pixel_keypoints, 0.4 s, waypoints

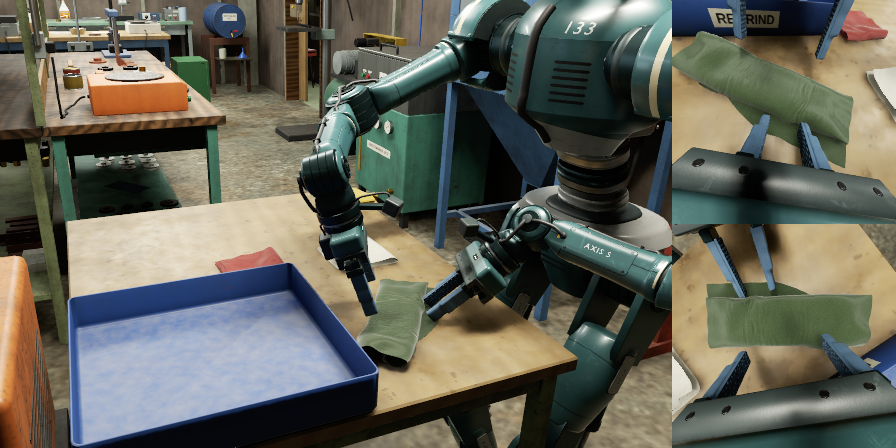R 53 107 981, 33 88 35, -3 38 -93, 100. L 163 136 1019, -73 62 27, 2 -37 93, 40. Base. Camera 518, 2 -93 -37

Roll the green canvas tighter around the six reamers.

R528504495557578489552631489 L654559502596612502600639502 B500499501
